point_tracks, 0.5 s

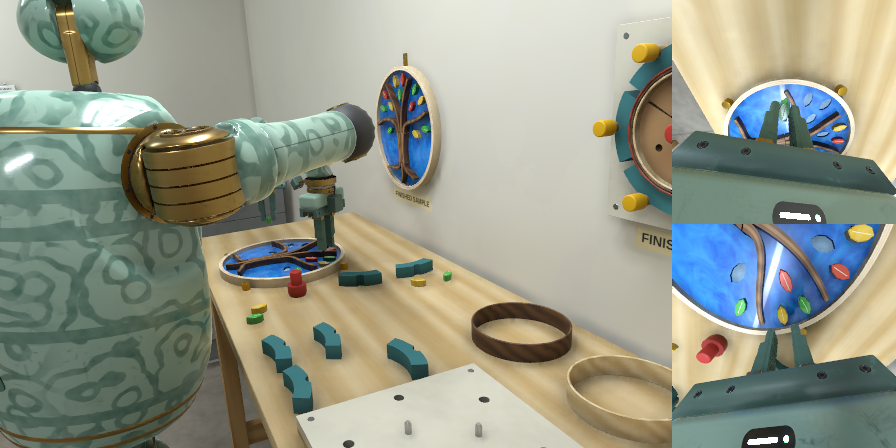R -23 43 1185, 7 96 26, 55 -25 79, 21. L -177 -22 1367, 8 96 26, 100 -8 -1, 15. Base. Camera 416, -8 -96 -26
0: (320.5, 190.3, 1.154)
1: (319.7, 244.7, 1.169)
2: (329.9, 239.6, 1.201)
10: (262.3, 169.4, 1.336)
11: (274.0, 214.2, 1.367)
12: (260.8, 215.2, 1.368)
base: (0.000, 0.000, 0.000)

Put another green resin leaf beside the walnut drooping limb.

0: (366.0, 185.3, 1.085)
1: (363.5, 245.3, 1.086)
2: (375.7, 235.9, 1.144)
10: (283.2, 185.7, 1.340)
11: (291.8, 230.2, 1.371)
12: (284.2, 230.8, 1.371)
